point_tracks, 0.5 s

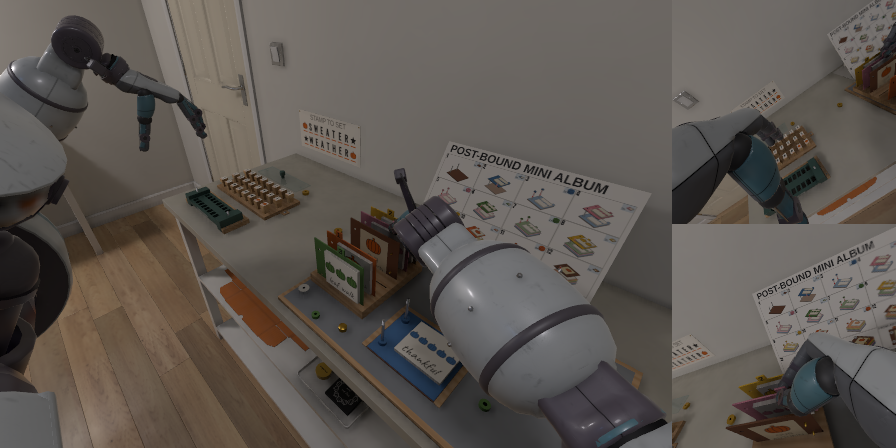R 142 8 747, -43 16 89, 88 -16 46, 0, tips 21 49 153, 25 66 155, 9 54 82. L -415 -220 842, 3 83 55, -76 38 -53, 119, tips 21 14 152, 30 -130 154, 6 -130 154. Base. Camera 1353, -3 -83 -55
0: (434.7, 217.1, 0.641)
1: (394.1, 227.0, 0.743)
2: (401.0, 225.6, 0.752)
3: (0.021, 0.049, 0.153)
4: (0.025, 0.066, 0.155)
5: (0.009, 0.054, 0.082)
10: (157.2, 86.9, 0.776)
11: (143.5, 143.5, 0.805)
12: (199.2, 130.5, 0.879)
13: (0.021, 0.014, 0.152)
14: (0.030, -0.130, 0.154)
15: (0.006, -0.130, 0.154)
base: (0.000, 0.000, 0.000)

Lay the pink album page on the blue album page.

0: (456.4, 182.9, 0.578)
1: (408.6, 199.3, 0.680)
2: (416.0, 198.2, 0.689)
3: (0.023, 0.066, 0.146)
4: (0.028, 0.050, 0.148)
5: (0.009, 0.055, 0.078)
10: (157.2, 87.0, 0.776)
11: (143.5, 143.6, 0.805)
12: (199.2, 130.6, 0.879)
